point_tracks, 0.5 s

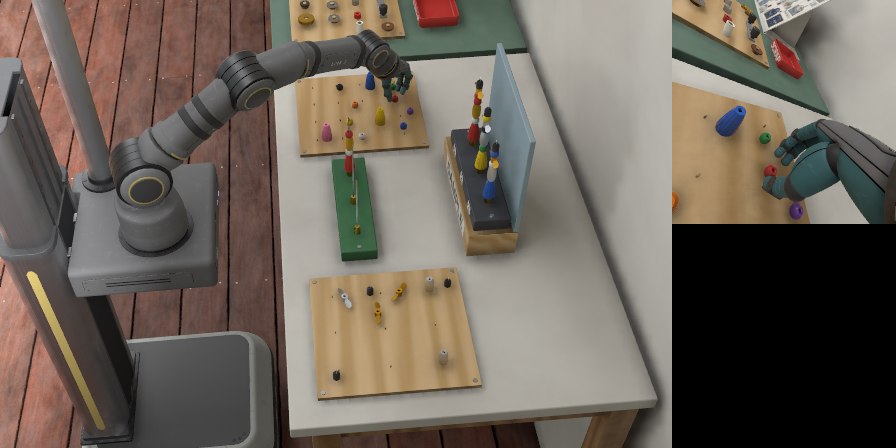R 133 -295 1964, 3 67 74, 65 -58 50, 24, tips 13 22 105, 20 60 105, 5 59 105. Base. Camera 1286, -3 -67 -74
0: (395.3, 48.6, 1.875)
1: (387.9, 97.1, 1.953)
2: (400.1, 87.3, 1.975)
3: (0.013, 0.022, 0.105)
4: (0.020, 0.060, 0.105)
5: (0.005, 0.059, 0.105)
base: (0.000, 0.000, 0.000)

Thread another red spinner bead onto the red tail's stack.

0: (394.9, 52.4, 1.882)
1: (389.6, 99.0, 1.964)
2: (397.7, 92.4, 1.979)
3: (0.013, 0.029, 0.104)
4: (0.020, 0.052, 0.105)
5: (0.005, 0.049, 0.105)
